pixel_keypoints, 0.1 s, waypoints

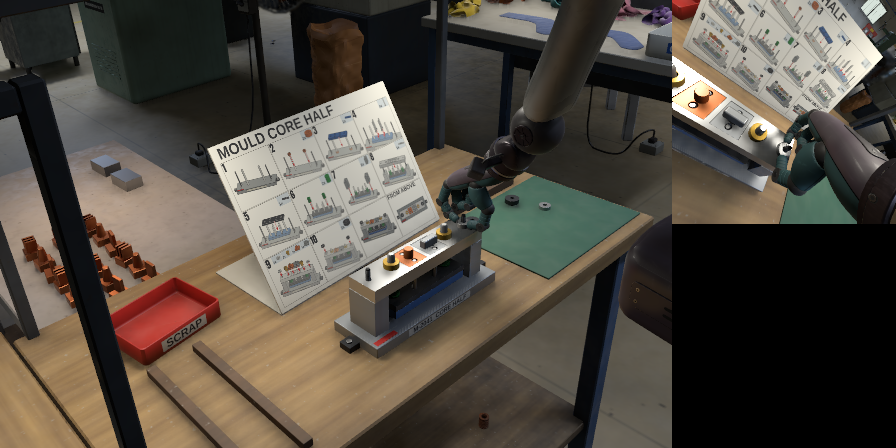R 219 5 1167, 6 86 50, -66 -35 66, 9, tips 17 30 107, 18 63 108, 6 45 63, -10 43 56, -22 42 51. Base. Camera 702, -6 -86 -50

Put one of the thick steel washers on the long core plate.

R629408500634508499618497501t500498500i500502500m500500500r500500500l500500500 B500499500
